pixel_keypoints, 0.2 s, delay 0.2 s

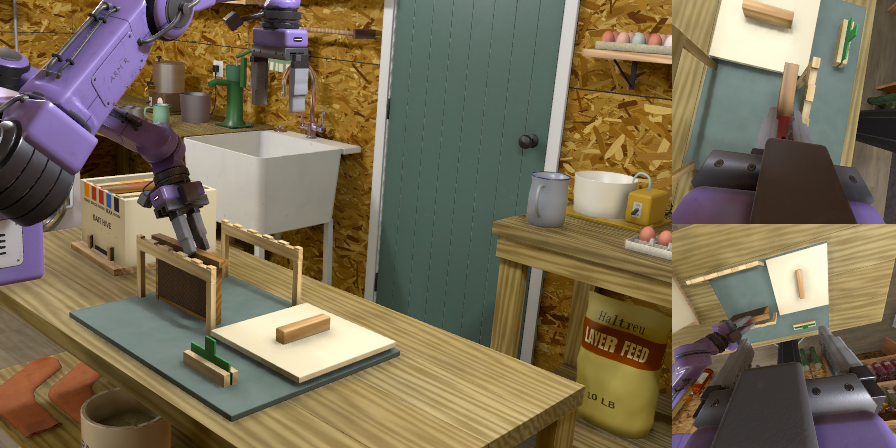R -101 -212 1368, -5 96 26, 67 23 -71, 94. L -267 43 1510, 35 93 -13, -69 16 -71, 20. Base. Camera 1464, 5 -96 -26

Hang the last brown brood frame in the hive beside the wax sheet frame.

R444210500 L337406501353493506363491497
